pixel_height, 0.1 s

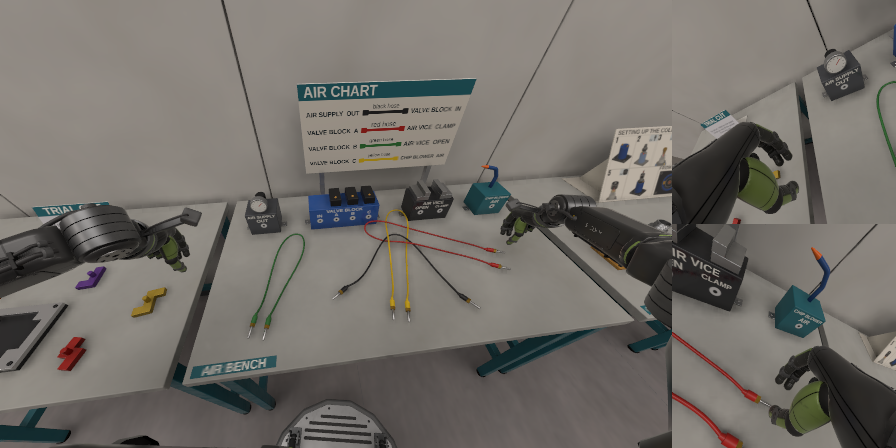R 562 542 491, -1 100 -4, 31 5 95, 28, tips 15 25 124, 24 68 126, 6 68 125, -10 40 66, -21 39 59. L -356 423 309, 0 100 -1, 46 -1 -89, 27, tips 15 -26 124, 23 -68 125, 6 -68 125, -10 -40 66, -21 -39 60. Base. Camera 629, 0 70 71, 100 0 0

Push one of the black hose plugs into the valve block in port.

R507235087500500500501t500500500i500500500m500501501r500500500l500500499 L181259206500500500499t500500500i500500500m500500500r500500500l500500500
